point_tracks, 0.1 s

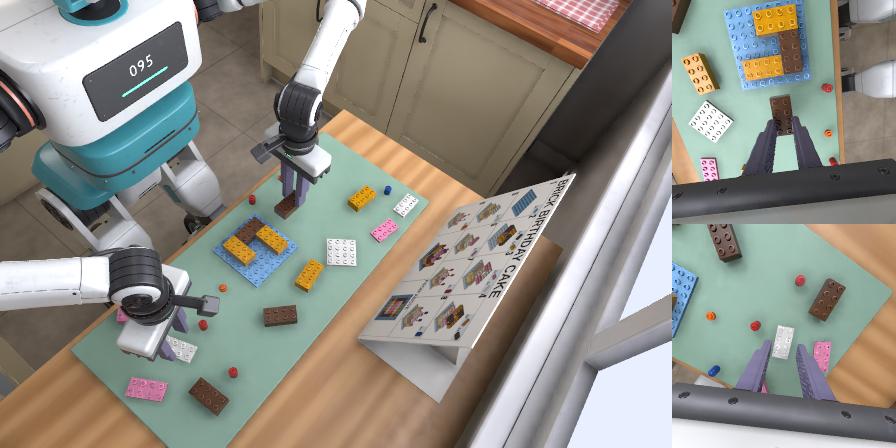R -280 202 781, -12 53 84, -26 80 -54, 40. L -90 -61 965, -12 52 84, -77 -58 25, 24. Base. Camera 866, 12 -53 -84
0: (158.5, 315.2, 0.680)
1: (180.8, 324.0, 0.797)
2: (165.4, 356.4, 0.765)
10: (295.5, 158.0, 0.864)
11: (285.2, 188.3, 0.971)
12: (300.7, 200.2, 0.960)
base: (0.000, 0.000, 0.000)

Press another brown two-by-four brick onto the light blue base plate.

0: (137.8, 339.4, 0.664)
1: (162.3, 344.9, 0.780)
2: (147.8, 379.5, 0.748)
10: (284.3, 173.2, 0.829)
11: (279.2, 206.6, 0.932)
12: (286.4, 212.2, 0.927)
